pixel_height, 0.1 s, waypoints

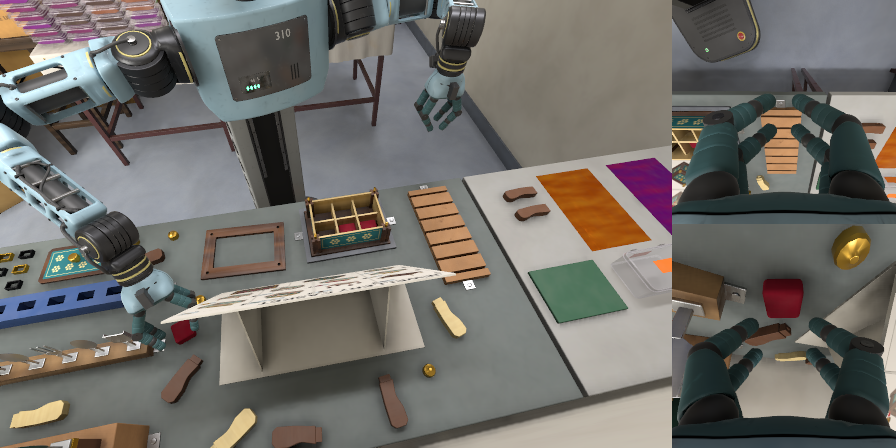R -320 633 185, 30 84 -46, 84 0 55, 49, tips 19 -33 131, 19 33 131, -19 33 131, -19 -33 131. L 245 511 670, -1 100 0, 98 1 18, 15, tips 19 16 131, 19 -16 131, -19 -16 131, -19 16 131. Base. Camera 691, 0 82 57, 100 1 0

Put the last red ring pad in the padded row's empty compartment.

R179331040500500500498t500502500i500498500m500498500r500502500 L433120180500502500501t500499500i500500500m500500500r500499500 B500500500
